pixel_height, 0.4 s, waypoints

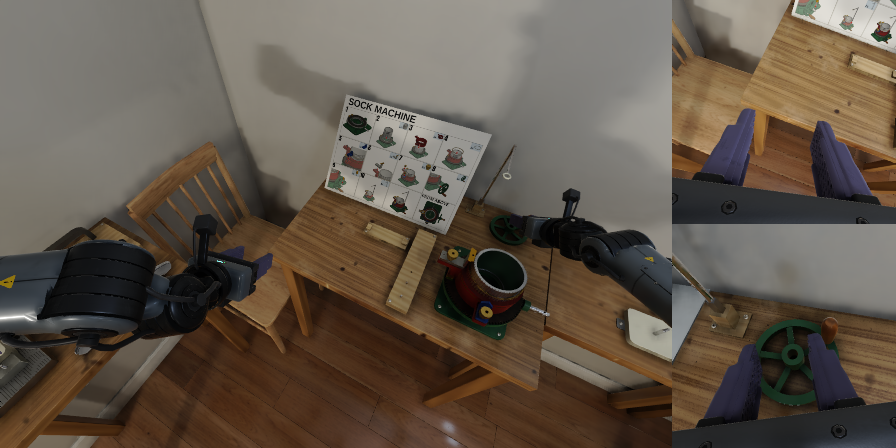R 521 628 488, 7 65 76, 100 0 -9, 42. L -159 477 279, 21 67 71, 96 0 -28, 50. Base. Camera 715, 0 80 60, 100 0 0

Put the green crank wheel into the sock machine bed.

R519219072500500500500 L252257238500500500500 B500500500
